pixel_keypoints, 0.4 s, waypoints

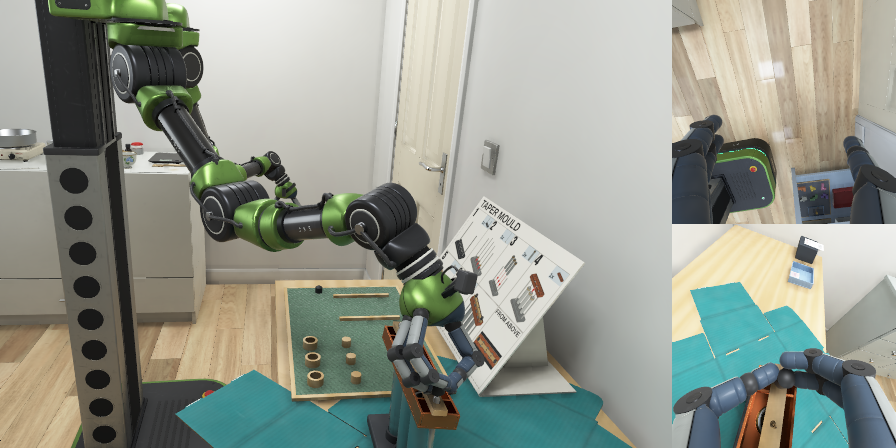R 126 200 594, 2 87 -49, -88 -22 -43, 6, tips 0 -13 129, 12 5 130, -12 15 131. L -206 -26 2057, -4 94 33, 99 8 -9, 126, tips 0 75 145, 12 -74 147, -12 -74 147. Base. Camera 1407, 5 -94 -33

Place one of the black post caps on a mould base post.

R593618504609762502596761506t500503499i500500501m500495498 L449447500 B500500500
